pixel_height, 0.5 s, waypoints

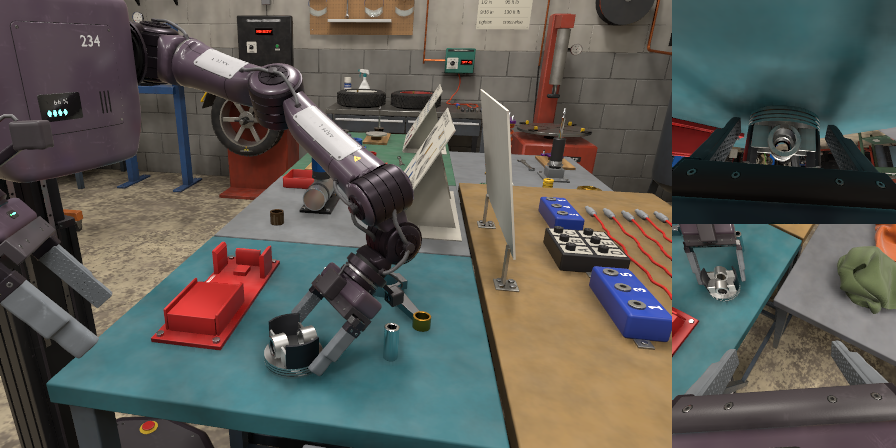R -229 237 384, 61 79 9, 34 -16 -93, 110. L -44 416 593, -64 70 -32, 45 0 -90, 100. Base. Camera 438, 0 35 94, 100 -1 0

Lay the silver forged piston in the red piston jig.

R087313201 L305342023500499500469
